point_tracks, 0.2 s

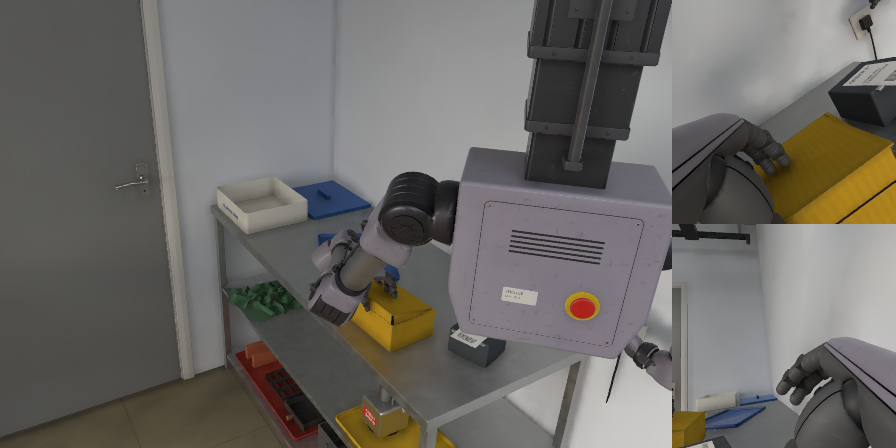R 616 270 1502, -80 17 57, 13 -89 44, 62, tips 15 8 125, 24 86 126, 5 86 126, -14 86 121, -36 86 110. L 123 216 1705, 24 86 46, -85 42 -33, 72, tips 15 -5 125, 25 -92 126, 5 -94 125, -15 -89 122, -36 -86 110. Base. Camera 1876, 2 -90 -43
0: (633.5, 327.9, 1.433)
1: (582.2, 347.2, 1.484)
2: (580.5, 315.2, 1.520)
3: (0.015, 0.008, 0.125)
4: (0.024, 0.086, 0.126)
5: (0.005, 0.086, 0.126)
6: (-0.014, 0.086, 0.121)
7: (-0.036, 0.086, 0.110)
10: (369.3, 264.2, 1.651)
11: (364.9, 306.6, 1.690)
12: (391.7, 291.7, 1.721)
13: (0.015, -0.005, 0.125)
14: (0.025, -0.092, 0.126)
15: (0.005, -0.094, 0.125)
16: (-0.015, -0.089, 0.122)
17: (-0.036, -0.086, 0.110)
base: (0.000, 0.000, 0.000)

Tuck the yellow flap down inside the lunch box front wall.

0: (633.7, 327.9, 1.433)
1: (582.3, 347.3, 1.484)
2: (580.6, 315.3, 1.520)
10: (368.7, 269.3, 1.655)
11: (364.3, 311.5, 1.695)
12: (391.6, 296.1, 1.726)
13: (0.015, -0.004, 0.125)
14: (0.025, -0.092, 0.125)
15: (0.005, -0.094, 0.126)
16: (-0.015, -0.092, 0.122)
17: (-0.037, -0.090, 0.108)
